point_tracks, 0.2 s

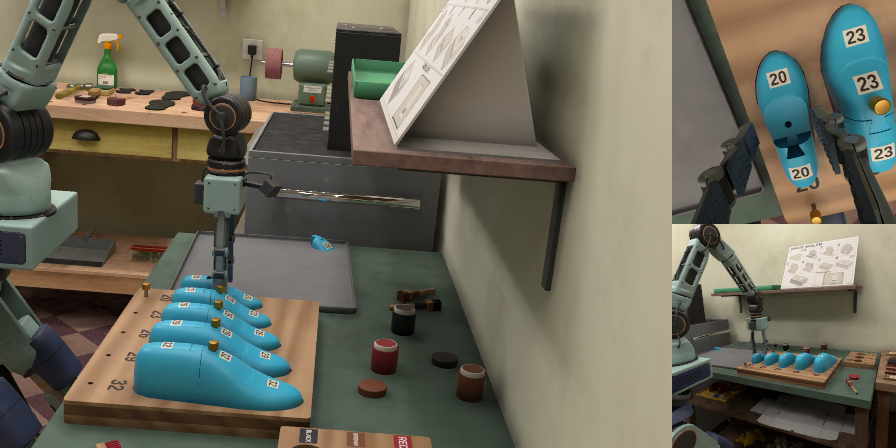R -195 90 1501, -6 97 25, -2 25 -97, 57. Base. Camera 573, 8 -96 -26
0: (224.2, 207.8, 1.470)
1: (225.1, 268.4, 1.538)
2: (218.7, 282.3, 1.463)
base: (0.000, 0.000, 0.000)

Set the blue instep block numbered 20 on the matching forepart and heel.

0: (231.8, 187.4, 1.489)
1: (233.9, 248.4, 1.556)
2: (226.4, 260.9, 1.481)
